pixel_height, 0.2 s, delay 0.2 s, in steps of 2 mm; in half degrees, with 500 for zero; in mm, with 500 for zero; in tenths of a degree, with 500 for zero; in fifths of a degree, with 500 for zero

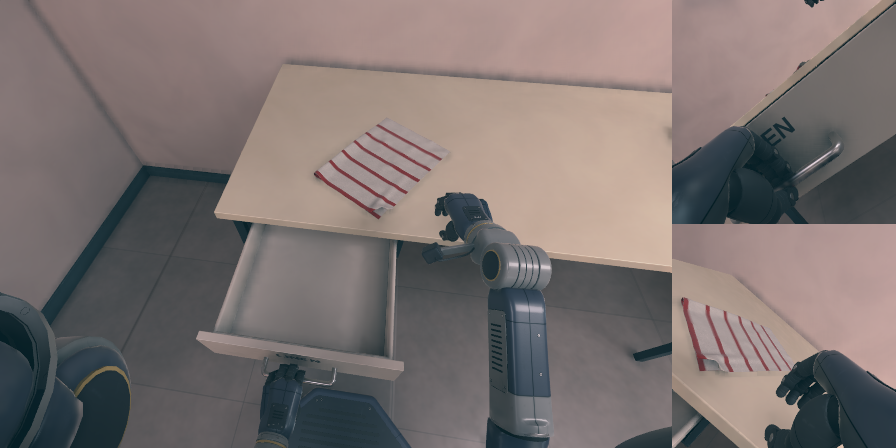R 227 542 382, -2 93 37, -3 -37 93, 31, tips 15 24 124, 21 70 125, 4 70 125, -12 71 121, -28 72 109. L -85 771 115, 8 82 57, -13 57 -81, 0, tips 16 -39 123, 21 -54 125, 5 -53 125, -12 -57 122, -28 -55 110. Base. Head 8 55. Camera 1456, 0 82 57, 100 0 0

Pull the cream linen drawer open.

R442222457500500500501t500500500i500500500r500500500l500500500 L297378343500500499503t500502500i500497500m500497500r500497500l501498500 B500500500
